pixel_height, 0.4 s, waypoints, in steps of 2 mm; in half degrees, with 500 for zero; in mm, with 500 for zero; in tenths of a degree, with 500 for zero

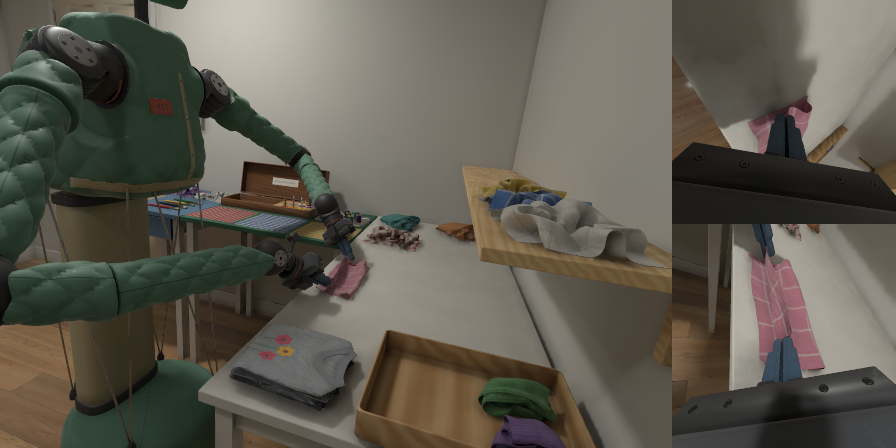R 2 407 922, 66 49 57, 71 -65 -27, 2. L 80 406 1131, 45 71 -54, 63 -68 -38, 2. Base. Camera 1213, 2 25 97, 100 -8 0

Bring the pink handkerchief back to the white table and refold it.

R324280404498503502499 L349256404500500500499 B500500500
